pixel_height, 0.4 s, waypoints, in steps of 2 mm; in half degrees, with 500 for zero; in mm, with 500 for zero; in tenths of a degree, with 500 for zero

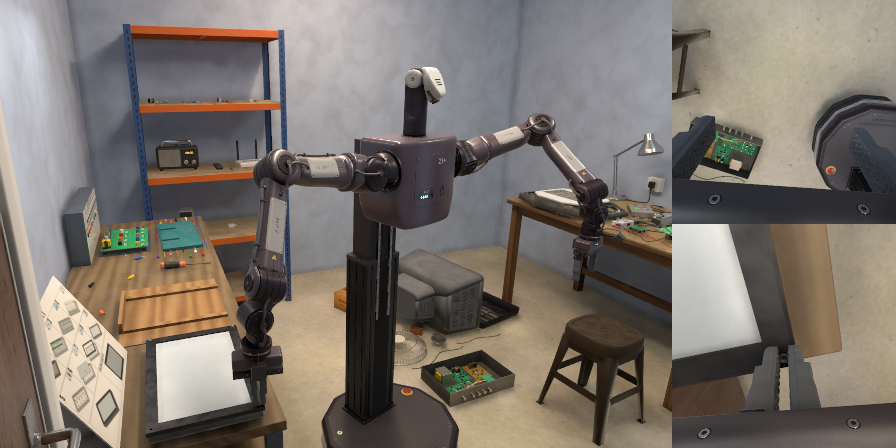R -177 711 943, 0 100 0, 97 0 23, 7. L 840 628 1503, 0 100 0, -76 0 -65, 110. Base. Camera 1525, 0 29 96, 100 0 0

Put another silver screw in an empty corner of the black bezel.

R258398407500453499515 L583271448 B500500500
